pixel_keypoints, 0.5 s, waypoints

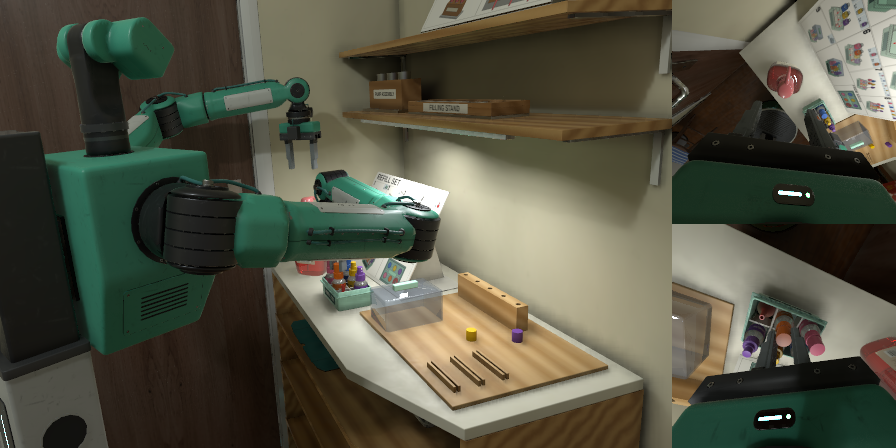R 5 106 1390, 6 97 24, -76 -11 64, 21. L -95 -170 1565, 7 97 25, 90 5 -44, 64. Base. Camera 1347, -6 -97 -25

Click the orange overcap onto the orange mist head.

R496491503507561499491556506 L463348501 B500500500
